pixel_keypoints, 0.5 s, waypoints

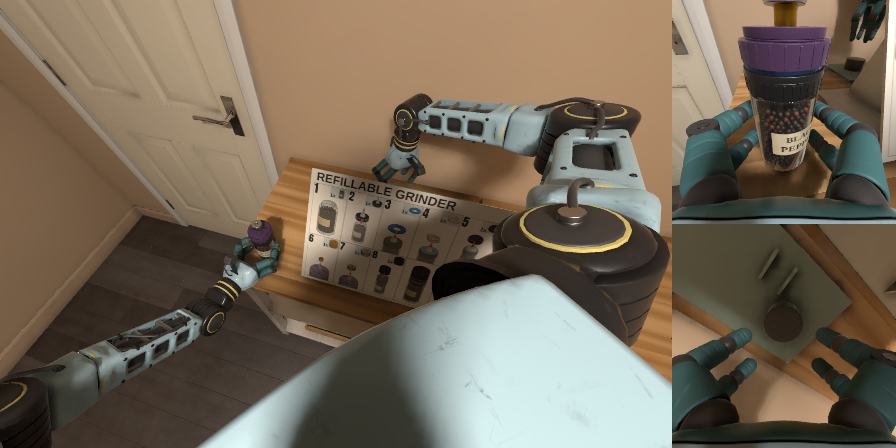R 174 -126 766, 0 55 83, -92 32 -21, 61, tips 19 -38 121, 19 39 121, -19 38 121, -19 -38 121. L -190 59 707, 44 -64 63, 89 37 -24, 49, tips 18 32 131, 19 -33 131, -19 -34 131, -19 33 131. Base. Head -35 57. Camera 1554, 0 -55 -84

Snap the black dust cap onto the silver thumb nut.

R561422593566456582542469581t500500500i500500500m500500500r500500500 L400582502438538504421526499t500468490i498550474m498551474r498450471 B500500500 E501500
